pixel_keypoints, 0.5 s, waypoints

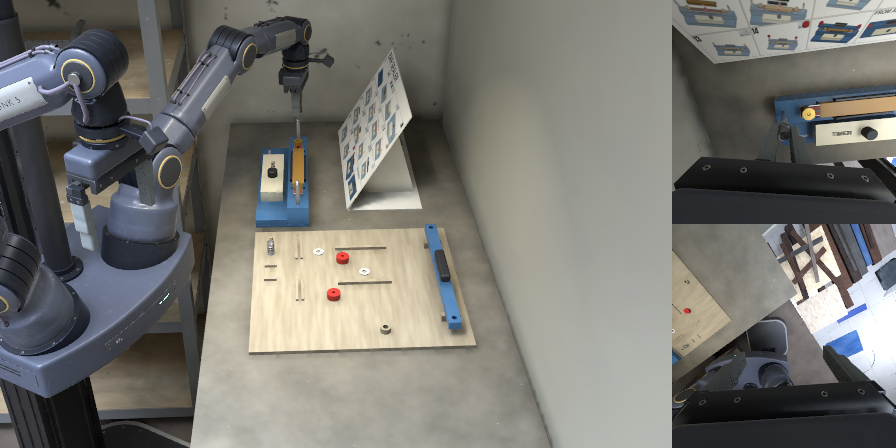R -294 -9 1107, -1 83 56, -45 50 -74, 110. L -105 -308 2202, 0 83 56, -16 56 -82, 16. Base. Camera 1138, 0 -83 -56

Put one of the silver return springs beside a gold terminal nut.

R271373500314455500252526500 L459272503459337504462330501 B500500500
